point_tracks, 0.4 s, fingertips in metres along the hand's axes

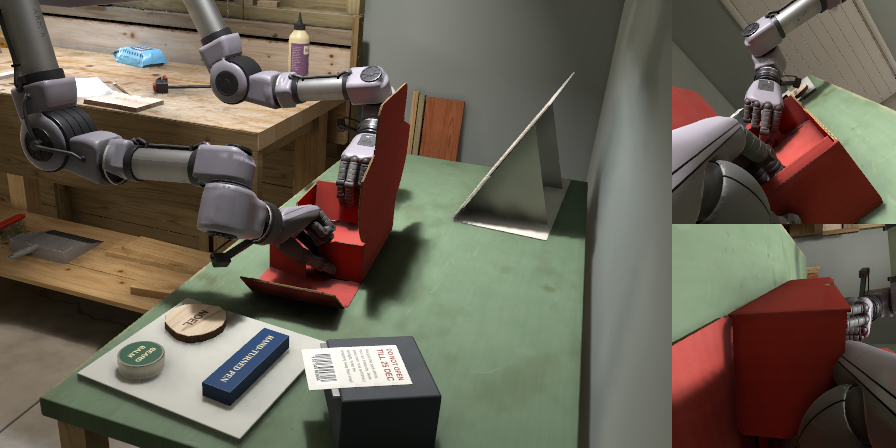R -11 68 1089, 72 65 24, 16 -49 85, 0, tips 13 38 123, 21 50 124, 5 50 125, -12 43 55, -28 40 51. L 24 -48 1296, -15 98 9, 27 -5 96, 11, tips 14 -37 123, 22 -63 124, 5 -63 124, -12 -42 58, -27 -39 53. Base. Camera 515, 5 -92 -39
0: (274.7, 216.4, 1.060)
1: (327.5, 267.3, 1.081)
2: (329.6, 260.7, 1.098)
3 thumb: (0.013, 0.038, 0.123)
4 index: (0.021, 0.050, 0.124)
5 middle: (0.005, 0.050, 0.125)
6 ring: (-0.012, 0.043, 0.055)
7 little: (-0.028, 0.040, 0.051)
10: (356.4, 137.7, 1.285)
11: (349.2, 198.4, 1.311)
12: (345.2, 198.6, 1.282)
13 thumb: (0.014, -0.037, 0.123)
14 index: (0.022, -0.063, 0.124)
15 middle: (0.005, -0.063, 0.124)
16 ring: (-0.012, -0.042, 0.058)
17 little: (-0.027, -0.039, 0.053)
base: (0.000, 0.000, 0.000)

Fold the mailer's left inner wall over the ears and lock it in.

0: (271.1, 221.1, 1.065)
1: (324.3, 271.2, 1.085)
2: (326.4, 264.6, 1.102)
3 thumb: (0.020, 0.072, 0.105)
4 index: (0.020, 0.034, 0.115)
5 middle: (0.005, 0.032, 0.114)
6 ring: (-0.012, 0.042, 0.056)
7 little: (-0.027, 0.040, 0.051)
10: (354.8, 139.5, 1.286)
11: (346.7, 200.1, 1.307)
12: (344.1, 200.3, 1.287)
13 thumb: (0.020, -0.071, 0.105)
14 index: (0.020, -0.047, 0.118)
15 middle: (0.005, -0.050, 0.117)
16 ring: (-0.012, -0.043, 0.056)
17 little: (-0.027, -0.039, 0.052)
